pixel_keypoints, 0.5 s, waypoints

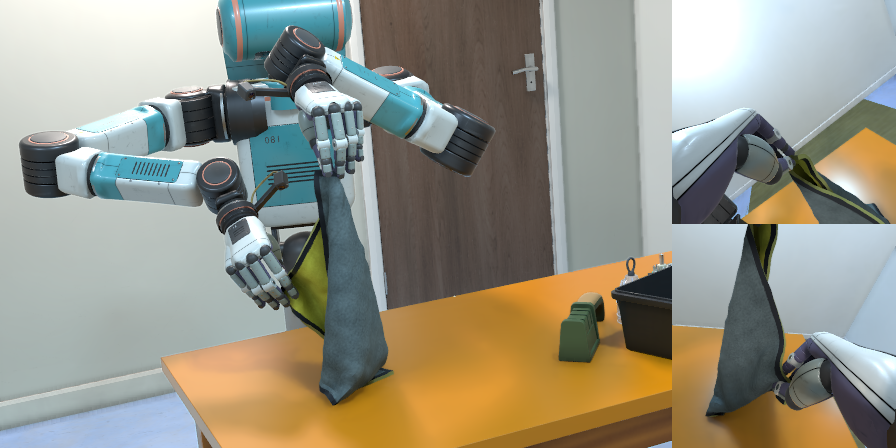R -69 103 1425, 56 83 5, -8 11 -99, 0, tips 16 42 122, 22 54 121, 3 48 123, -12 48 119, -28 50 106. L -7 -74 1307, 20 98 -10, -29 15 95, 0, tips 15 -43 122, 22 -53 121, 4 -49 123, -12 -48 120, -28 -50 106. Camera 507, -10 -98 -20

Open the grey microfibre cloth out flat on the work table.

R370382497392499490388500490t506539474i497478489m503487492r500501500l500501500 L445288444462424441467418440t507460473i496521489m501513493l500500500
